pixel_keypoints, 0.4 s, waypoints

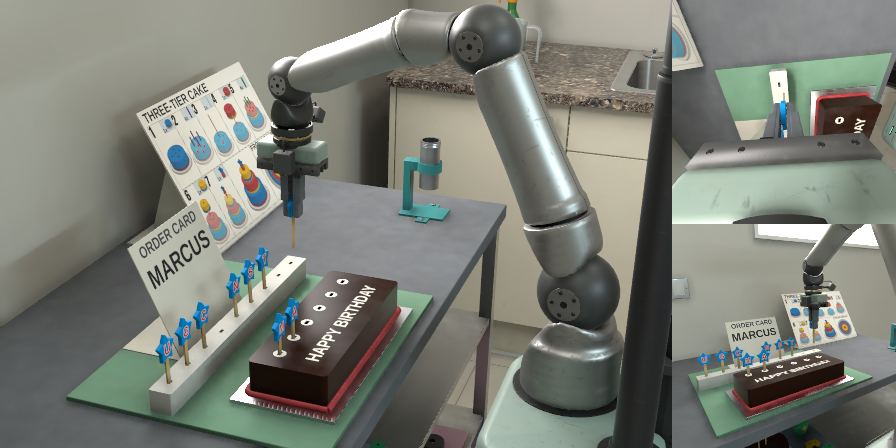R -73 -26 1761, 0 92 39, 93 14 -33, 7. Camera 1688, 0 -92 -39

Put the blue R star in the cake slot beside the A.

R459418408450523411469529410
